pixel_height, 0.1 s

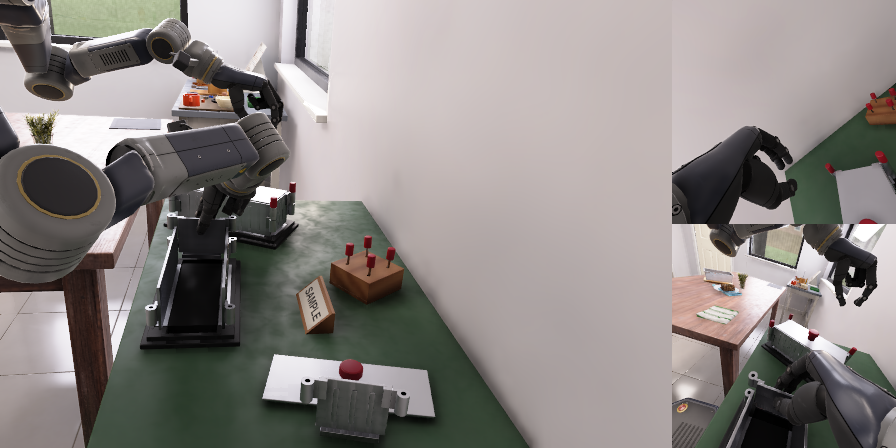R -194 344 788, -39 92 6, -8 -10 99, 0, tips 15 39 124, 24 53 125, 7 54 125, -10 43 56, -22 42 51. L -127 222 1031, 39 92 3, -92 39 -8, 20, tips 15 -29 125, 24 -64 126, 7 -64 126, -10 -40 66, -21 -39 60. Base. Camera 426, 3 38 92, 100 -8 0

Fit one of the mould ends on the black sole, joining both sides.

R202224082498499499501t501511496i499494498m500494497r500500500l501499501 L263125204500500500499t500500500i500500500m500500500r500500500l500500500 B500500500
